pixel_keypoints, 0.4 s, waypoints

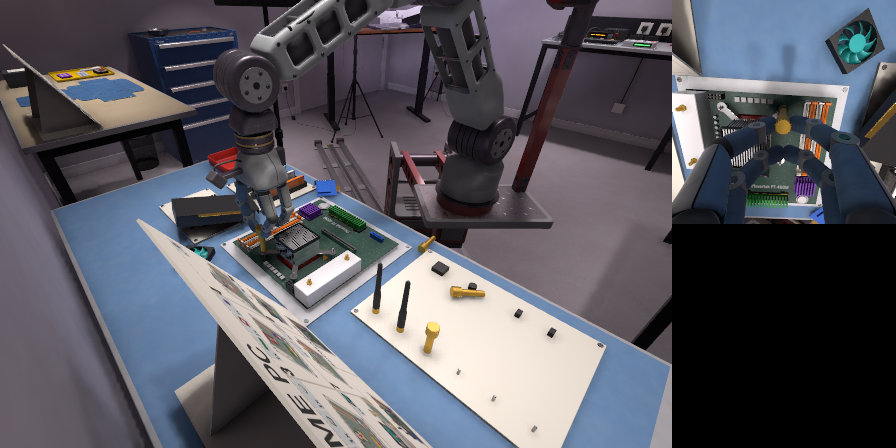R -128 -1 620, 0 81 58, -75 -39 54, 11, tips 18 -14 146, 18 13 146, -18 5 143, -18 -7 143. Base. Camera 439, -1 -81 -59

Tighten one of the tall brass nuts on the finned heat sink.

R424415479432509482434499481t500513494i500481491m500491496r500510495 B500500500
